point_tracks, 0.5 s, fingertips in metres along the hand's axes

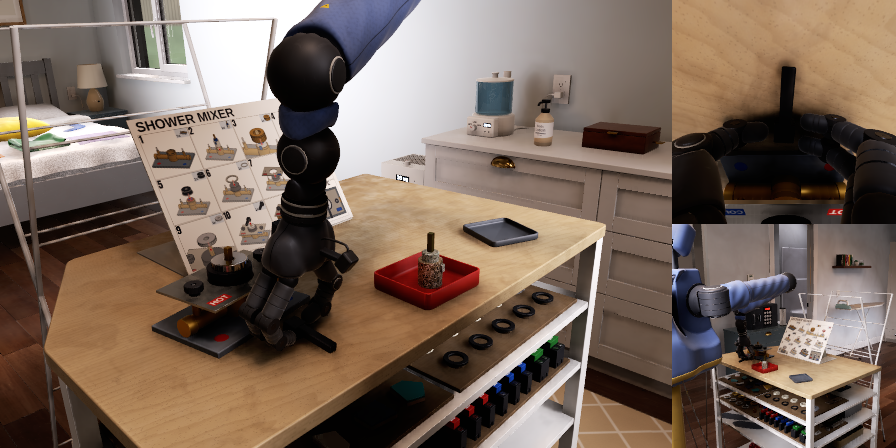R -59 150 816, -10 90 43, -64 27 -72, 35, tips 0 -30 158, 15 28 160, -15 29 161. Camera 420, -4 -94 -33
0: (299.2, 254.5, 0.765)
1: (306.5, 321.1, 0.836)
2: (279.4, 337.0, 0.796)
3 thumb: (0.000, -0.030, 0.158)
4 index: (0.015, 0.028, 0.160)
5 middle: (-0.015, 0.029, 0.161)

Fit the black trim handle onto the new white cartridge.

0: (299.2, 254.5, 0.765)
1: (303.0, 323.1, 0.831)
2: (283.2, 334.8, 0.802)
3 thumb: (0.000, -0.023, 0.158)
4 index: (0.015, 0.020, 0.160)
5 middle: (-0.015, 0.019, 0.160)
